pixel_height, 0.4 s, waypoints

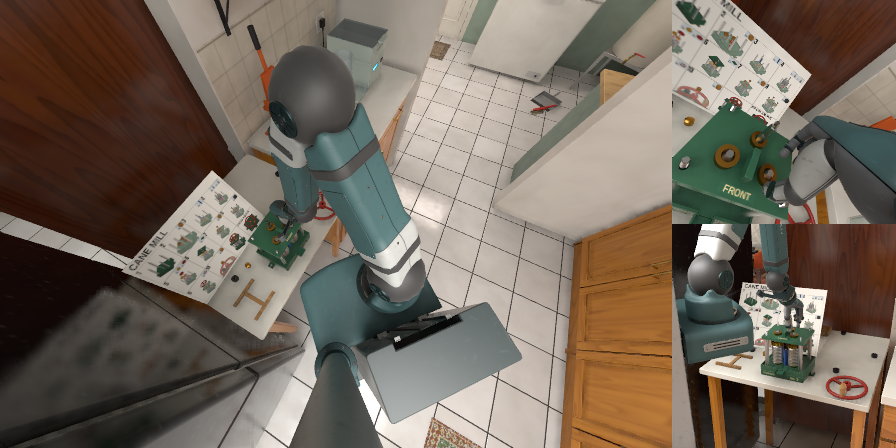R -185 720 363, -2 100 1, -74 -2 67, 25, tips 15 19 124, 15 75 126, 6 43 73. Base. Camera 929, 0 90 44, 100 0 0

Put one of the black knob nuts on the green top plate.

R283220212500500500500t500500500i500500500m500500502 B500500500
